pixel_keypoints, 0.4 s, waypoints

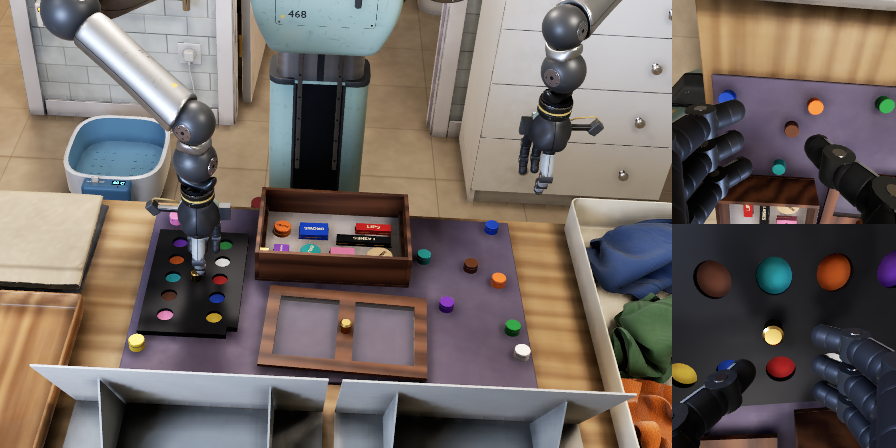R -252 61 1813, -4 73 68, -1 -68 73, 39, tips 0 -29 145, 23 28 147, 0 27 147, -23 28 147. L 378 -87 1797, -5 75 65, -2 65 -76, 43, tips 0 24 145, 23 -35 147, 0 -36 146, -23 -30 146. Base. Camera 1314, 6 -76 -65

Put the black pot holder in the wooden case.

R355487501357572502360541500t500500500i500500500m500500500r500500500 L712351500702446499697414501t500500500i500500500m500500500r500500500 B500500500
